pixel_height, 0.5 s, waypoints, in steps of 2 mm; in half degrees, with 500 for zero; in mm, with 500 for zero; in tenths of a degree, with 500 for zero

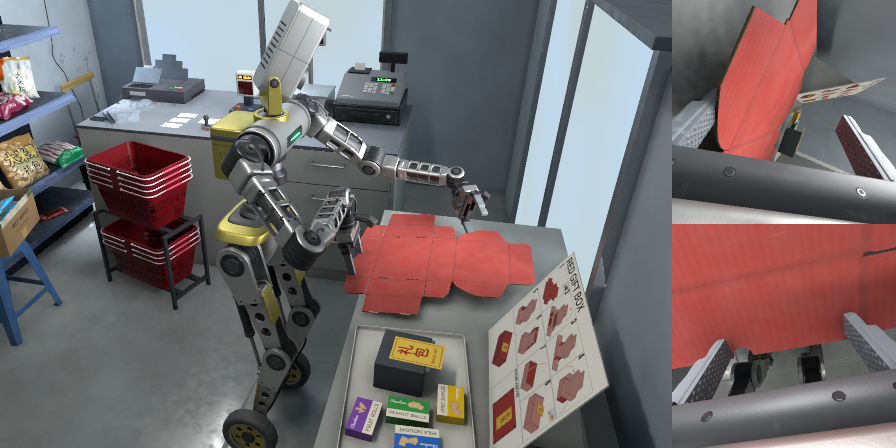R 68 930 1428, 24 97 -5, -20 0 -98, 110. L 449 858 1522, 20 34 -92, 7 -94 -33, 110. Base. Camera 1801, 1 49 87, 100 -1 0

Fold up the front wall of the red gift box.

R383253454500500504500 L477225472500500500499
